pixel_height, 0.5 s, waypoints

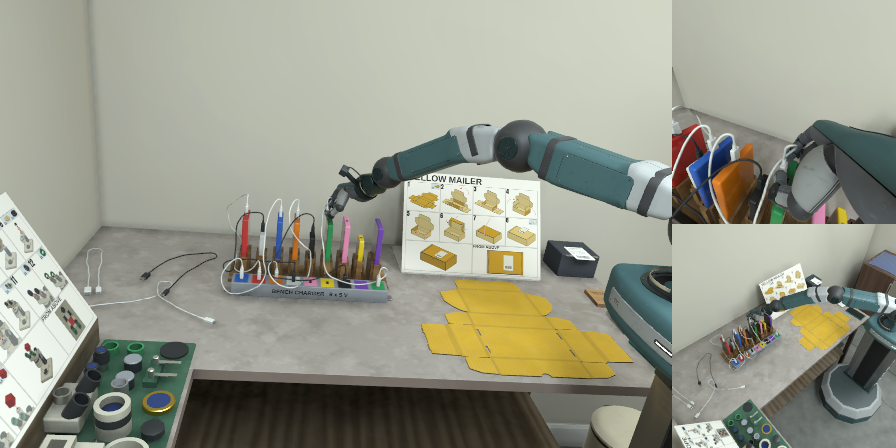R 23 523 1389, -56 83 -3, -8 -1 100, 2, tips 18 35 107, 18 59 108, 7 45 64. Base. Camera 707, 4 37 93, 100 -10 0

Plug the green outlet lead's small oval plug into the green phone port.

R326213188501500501498t501510495i501492496m500500500 B500500500
